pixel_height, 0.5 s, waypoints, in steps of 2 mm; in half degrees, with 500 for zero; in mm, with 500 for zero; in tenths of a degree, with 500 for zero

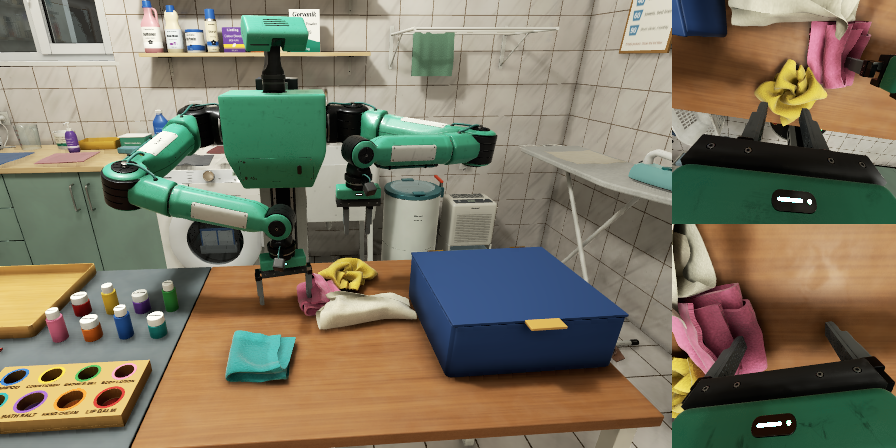R -133 567 869, 1 100 1, -97 1 -24, 110. L 54 419 958, -1 100 2, -100 0 -7, 44. Base. Camera 1391, 0 39 92, 100 0 0

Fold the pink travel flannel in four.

R277296411500501502500 L356228486 B500500500
